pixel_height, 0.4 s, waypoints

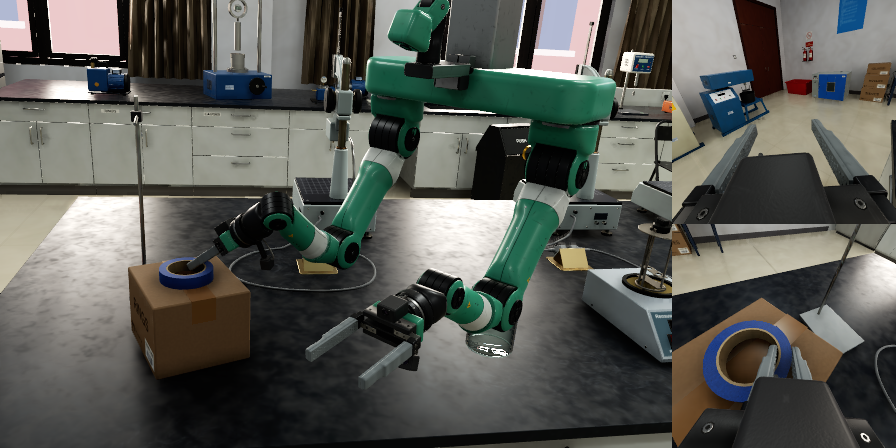R -273 532 1225, -72 62 30, 38 0 92, 20. L 30 435 690, -65 11 -75, -76 0 65, 80. Base. Camera 711, 2 33 94, 100 -6 0

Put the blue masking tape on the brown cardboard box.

R196262178501500501522 L339364276501500500500 B500500500
